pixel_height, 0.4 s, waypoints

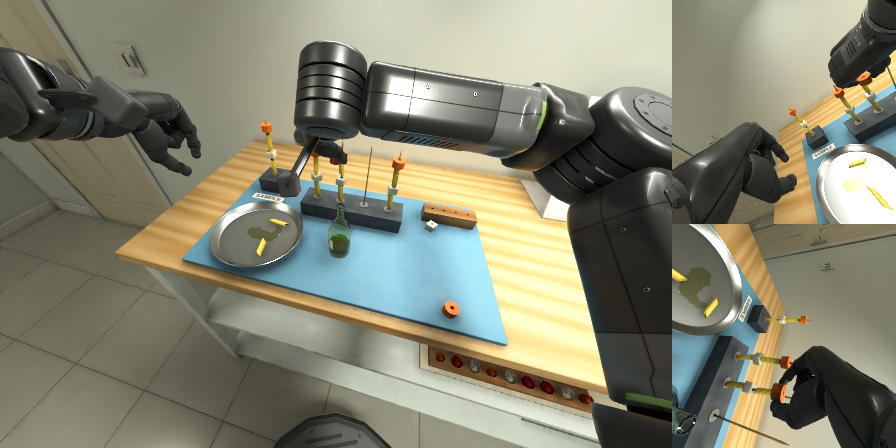R 1 217 417, 47 71 53, -75 1 66, 12, tips 15 26 124, 15 64 126, 6 43 70, -10 41 62, -22 40 56. L -231 183 330, 1 94 34, -14 34 -93, 10, tips 15 -29 125, 15 -64 126, 6 -44 74, -10 -40 66, -22 -39 59. Base. Head -8 35. Camera 407, 2 70 71, 100 -2 0

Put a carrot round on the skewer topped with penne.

R341129231499488500488t500504499i500496499m500500500r500499501l500500500 L188158225500501500501t500500500i500500500m501500499r500500499l500500499 B500500500
